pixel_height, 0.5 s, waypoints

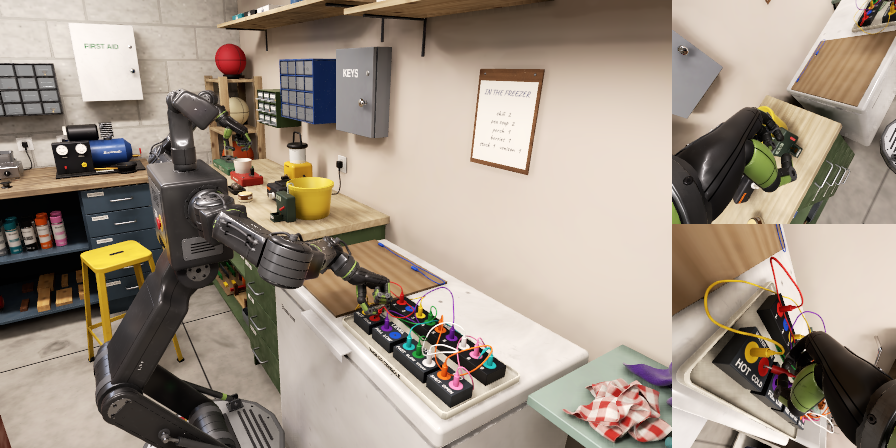R 121 618 990, 29 82 -50, 87 -1 49, 1, tips 17 35 106, 19 56 108, 7 45 63, -10 43 56, -22 41 51. L -378 313 1667, -1 100 1, -100 -1 0, 11, tips 18 -28 106, 17 -66 108, 6 -43 74, -10 -40 66, -21 -39 59. Base. Camera 686, 0 34 94, 100 0 0

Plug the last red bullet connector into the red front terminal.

R380314065500500500499t501508497i502492496m500500500r500500500l501500500 L237151373500500500501t500500500i500500500m499500501r500500500l499500500 B500500500
